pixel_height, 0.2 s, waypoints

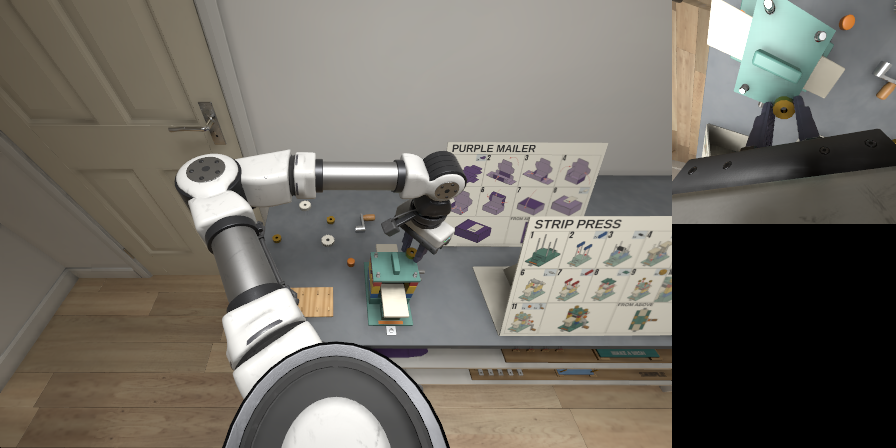R 176 517 349, 0 100 0, -62 0 79, 26. Base. Head 0 50. Camera 671, 0 77 64, 100 0 0

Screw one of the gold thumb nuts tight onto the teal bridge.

R411251154500511500515 B500500500
